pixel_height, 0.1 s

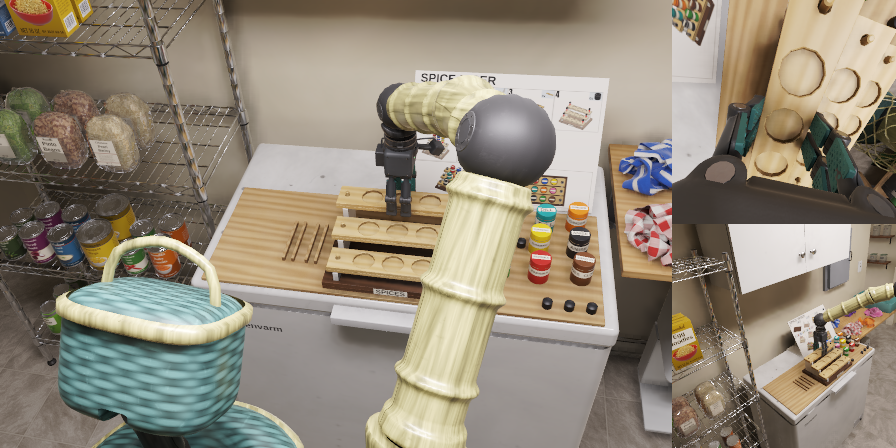R 60 939 1069, -1 100 1, -22 0 -98, 57. Camera 1077, -6 68 73, 100 8 0

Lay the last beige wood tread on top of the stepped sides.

R400197137500500500510
